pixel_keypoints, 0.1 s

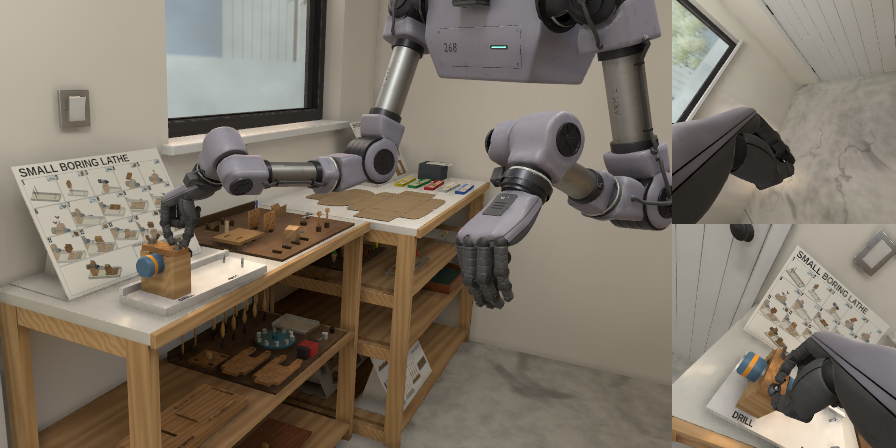R -319 32 1239, -7 96 25, -84 -20 50, 6, tips 15 32 124, 22 61 125, 5 44 74, -11 40 66, -27 38 59. L 196 94 793, 7 99 13, 87 -12 48, 0, tips 15 -41 124, 21 -51 125, 5 -50 125, -11 -51 122, -29 -52 109. Base. Camera 493, 4 -97 -25

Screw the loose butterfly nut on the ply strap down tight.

R343435500347523501340520499t501506499i500494499m500500501r500500499l500500500 L645470500t500497498i500503499m500501500r500500500l500500500 B500500500
